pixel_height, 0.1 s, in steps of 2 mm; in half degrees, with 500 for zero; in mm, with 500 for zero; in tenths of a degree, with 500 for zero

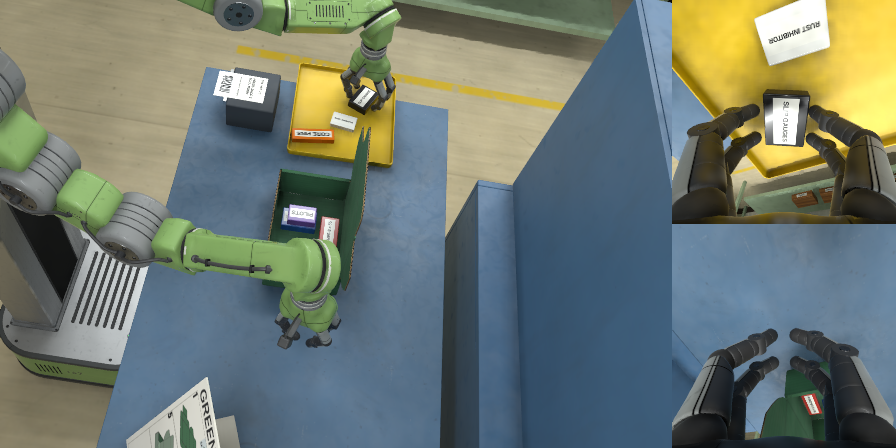R 99 1114 436, 8 100 -1, -90 8 43, 12, tips 19 -14 146, 18 14 146, -18 15 146, -18 -14 146. L 239 1216 1096, 6 100 1, -85 5 53, 54, tips 19 35 147, 18 -35 147, -18 -35 147, -18 35 147. Base. Camera 2064, 12 85 51, 99 -13 0

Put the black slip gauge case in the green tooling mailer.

R307329475500500500501t500500500i500500500m500500500r500499500 L364097420500500499491t500495500i500505500m500505500r500495500 B500500500
